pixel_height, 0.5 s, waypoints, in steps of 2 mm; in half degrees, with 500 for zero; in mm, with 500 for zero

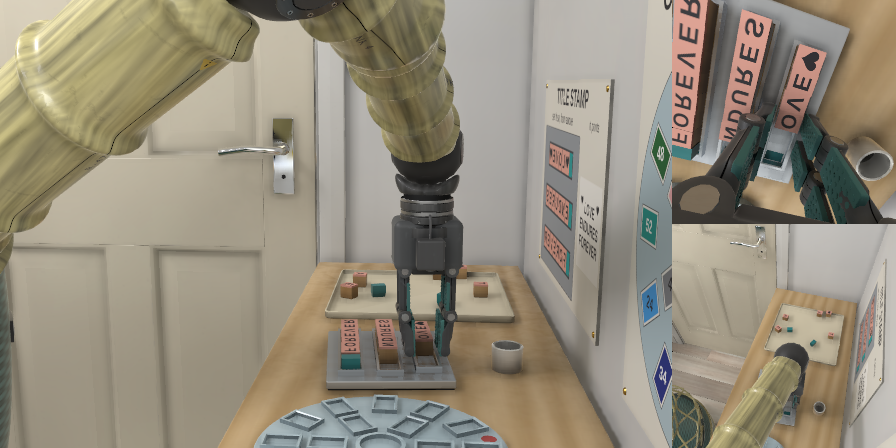R 108 309 895, 0 100 -1, 100 0 0, 28. Camera 1150, 0 18 98, 100 1 0

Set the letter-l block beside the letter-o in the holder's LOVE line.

R426306436500501500500
